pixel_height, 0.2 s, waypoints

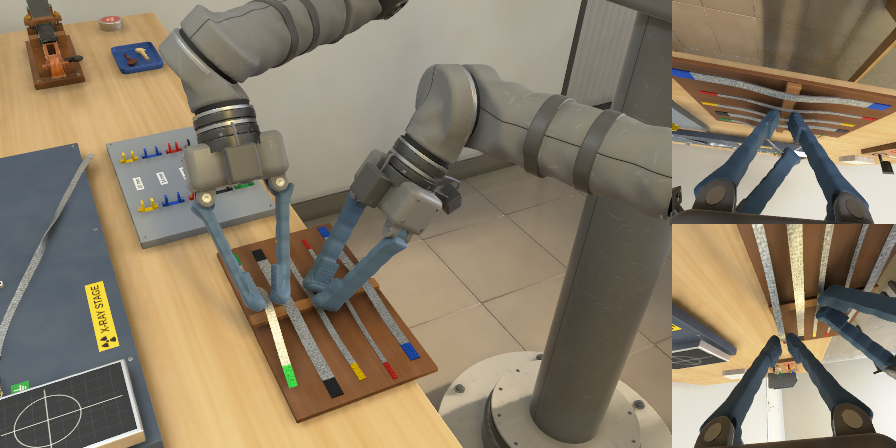R -73 455 493, 22 81 -55, 92 0 38, 9. L -14 496 545, -56 79 -25, 41 0 -91, 15. Camera 520, 0 59 80, 100 0 0

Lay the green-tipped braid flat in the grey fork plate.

R265292067500500500501 L323289023500500500490
